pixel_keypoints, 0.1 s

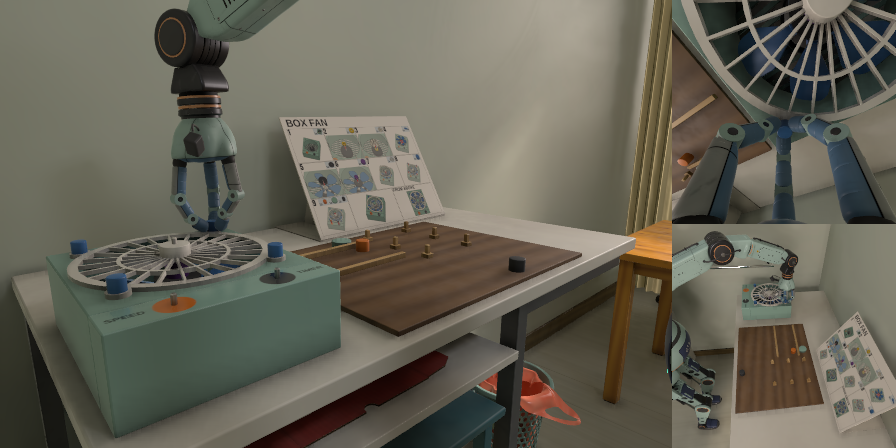R -183 -4 682, 5 98 21, -93 -3 37, 11, tips 0 -13 146, 12 7 145, -12 7 146. Base. Camera 255, -2 -98 -22

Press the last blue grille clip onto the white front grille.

R366373500381496503370495497t500513494i485492492m516491491 B500500500
